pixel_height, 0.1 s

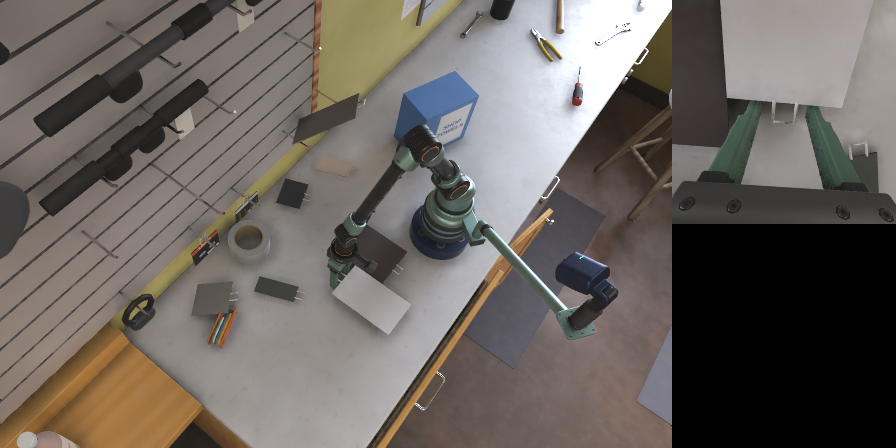R 92 1419 682, -1 100 0, -60 -1 -80, 47. Camera 1448, 5 86 51, 100 -6 0

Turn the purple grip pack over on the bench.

R339276029500500500460
